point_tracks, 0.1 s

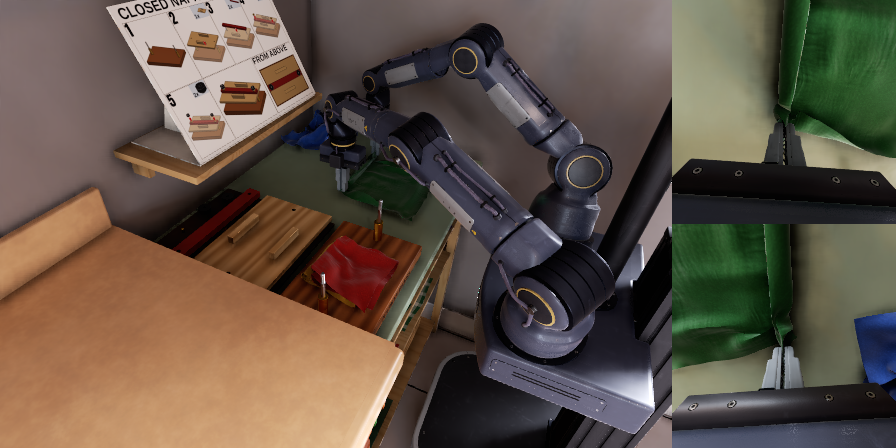R 123 -225 1361, 3 76 65, -90 -27 35, 2. L 18 -103 1203, 1 80 60, 89 27 -36, 2. Base. Camera 680, 1 -79 -61
0: (376.2, 113.1, 1.282)
1: (378.6, 150.0, 1.357)
2: (371.8, 148.5, 1.365)
10: (341.7, 144.5, 1.131)
11: (345.2, 185.7, 1.199)
12: (337.9, 183.8, 1.207)
base: (0.000, 0.000, 0.000)

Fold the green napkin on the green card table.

0: (376.2, 113.1, 1.282)
1: (378.5, 149.8, 1.357)
2: (372.1, 148.4, 1.365)
10: (341.8, 144.9, 1.131)
11: (345.2, 186.1, 1.199)
12: (338.1, 184.3, 1.207)
